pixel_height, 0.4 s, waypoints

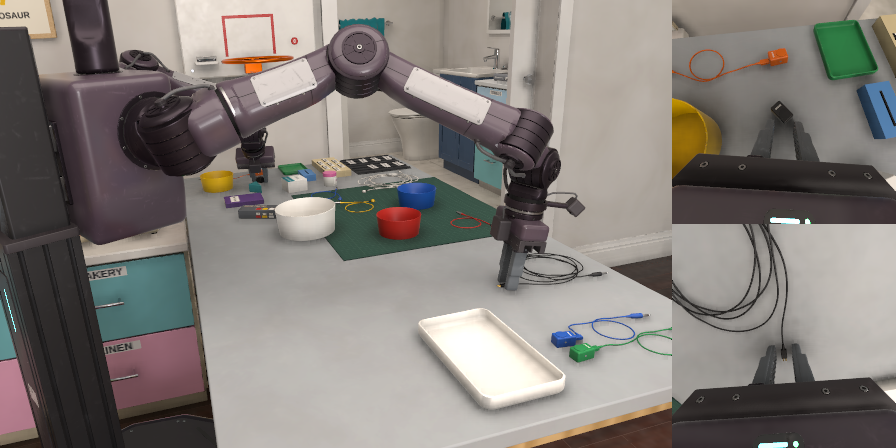R 285 435 882, -15 99 -2, 12 0 -99, 20. L -256 429 1647, -1 81 58, 100 0 3, 26. Base. Camera 448, -2 34 94, 100 5 0

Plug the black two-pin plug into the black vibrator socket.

R507279011499499500499 L259178018512500501500 B500500500
